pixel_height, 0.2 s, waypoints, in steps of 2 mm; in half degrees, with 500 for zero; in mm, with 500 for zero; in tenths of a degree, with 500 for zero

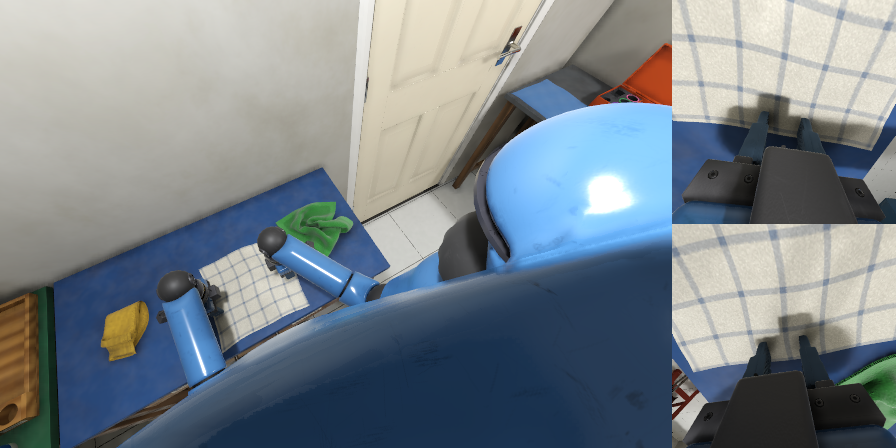R -162 820 270, 0 100 0, -46 0 89, 40. L -373 820 154, 0 100 0, 46 0 -89, 40. Base. Camera 1613, 0 88 47, 100 0 0

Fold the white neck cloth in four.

R287268395500500500492 L215304395500500499490 B500500500
